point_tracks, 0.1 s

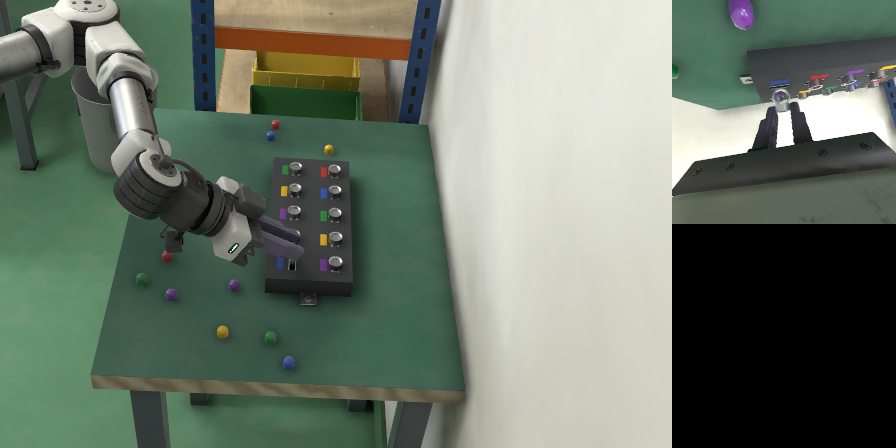R -62 27 1171, 74 33 58, -24 -68 69, 19. Camera 1701, 8 -72 -69
0: (217.1, 213.2, 1.101)
1: (292.5, 253.1, 1.158)
2: (286.7, 233.2, 1.185)

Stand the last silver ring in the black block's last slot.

0: (217.2, 216.1, 1.105)
1: (292.3, 255.4, 1.162)
2: (286.7, 236.1, 1.188)
